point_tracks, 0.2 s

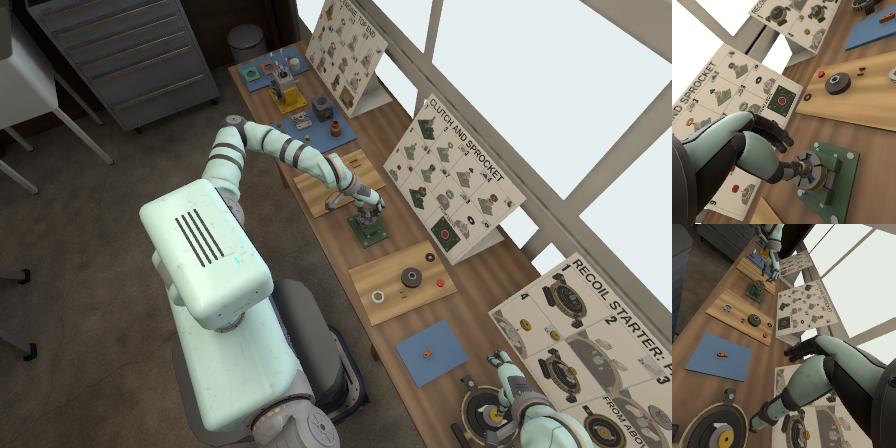R 317 316 738, 6 47 88, 3 -88 47, 81, tips 13 -10 103, 18 89 104, 3 90 105. L 96 -36 1093, 8 49 87, -99 -3 11, 22, tips 12 -22 104, 20 -57 105, 5 -57 105. Base. Camera 1950, -6 -47 -88
0: (518.0, 376.0, 0.632)
1: (500.1, 411.5, 0.714)
2: (491.3, 356.2, 0.761)
3: (0.013, -0.010, 0.103)
4: (0.018, 0.089, 0.104)
5: (0.003, 0.090, 0.105)
10: (367.8, 187.3, 0.988)
11: (360.6, 210.4, 1.095)
12: (375.0, 210.9, 1.090)
13: (0.012, -0.022, 0.104)
14: (0.020, -0.057, 0.105)
15: (0.005, -0.057, 0.105)
base: (0.000, 0.000, 0.000)

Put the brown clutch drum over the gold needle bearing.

0: (518.2, 376.1, 0.632)
1: (500.2, 411.5, 0.714)
2: (491.4, 356.3, 0.761)
10: (376.6, 194.8, 0.967)
11: (364.2, 217.1, 1.075)
12: (387.2, 219.0, 1.066)
13: (0.012, -0.008, 0.104)
14: (0.020, -0.071, 0.105)
15: (0.005, -0.071, 0.105)
